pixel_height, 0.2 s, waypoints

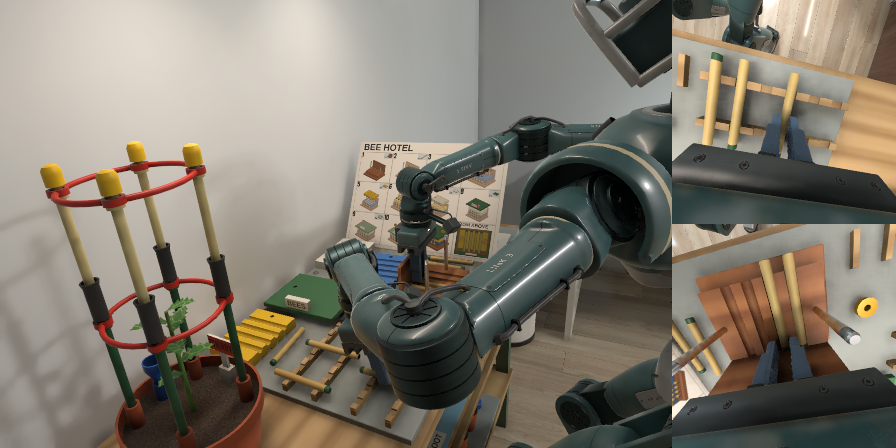R 131 498 903, 0 100 0, -50 0 -86, 18. L 28 527 625, 22 97 -13, -51 0 -86, 11. Base. Camera 566, -4 37 93, 99 11 0

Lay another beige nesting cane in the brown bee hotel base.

R418253116500500500500 L386362054500500500489
